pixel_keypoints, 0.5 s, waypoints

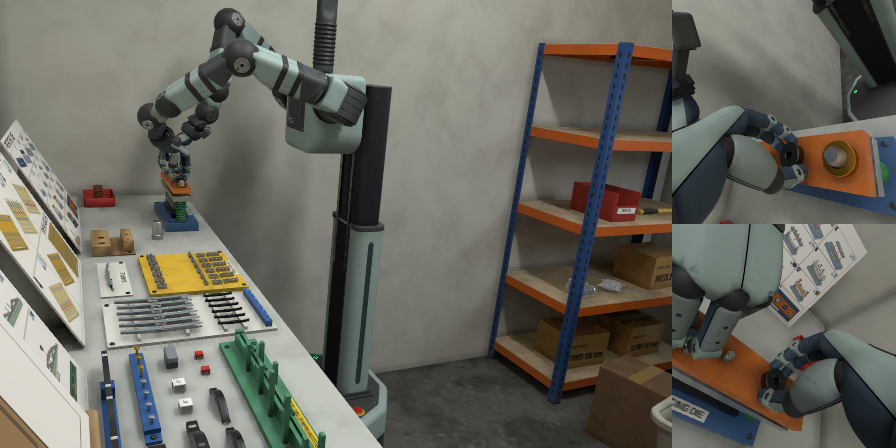R -490 -161 1712, -9 96 25, -97 -3 -23, 21, tips 14 20 105, 21 54 105, 5 54 106, -9 36 47. L -446 -130 1621, -9 96 28, -41 22 -88, 21, tips 12 -22 104, 21 -56 105, 4 -56 106, -8 -35 47. Base. Camera 470, 8 -96 -26

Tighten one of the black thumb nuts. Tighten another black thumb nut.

R337358501341419499332418503t498512497i498494498m500494498r500500500 L343367500340431503346430494t501490497i499506499m501508497r500500500
